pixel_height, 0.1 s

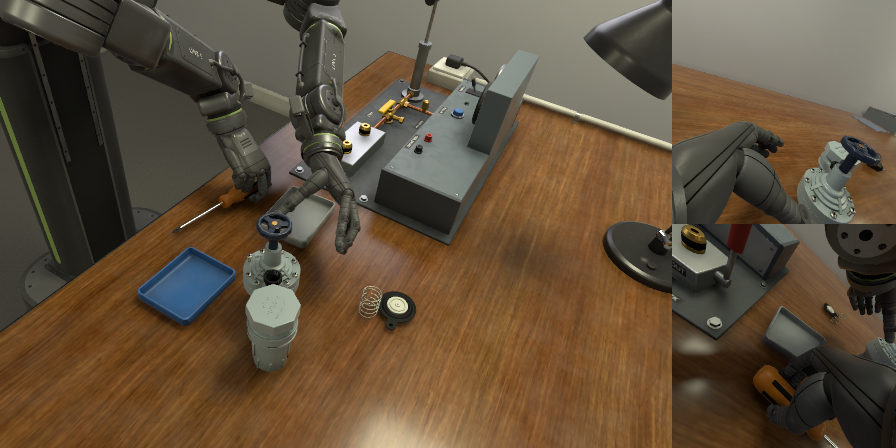R -87 552 685, -10 99 8, 78 13 -61, 18, tips 13 25 104, 20 56 105, 5 56 105, -8 33 50, -18 33 45. L 22 459 498, -45 47 -76, -86 0 51, 81, tips 13 10 103, 18 -89 104, 3 -90 105, -11 -90 102, -24 -88 86. Camera 566, 8 67 74, 99 -12 0

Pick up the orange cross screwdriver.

R247188012500500501485t502520493i499489497m500489496r500500499l500501499 L309226107500500500500t500506498i500493497m500496498r500498499
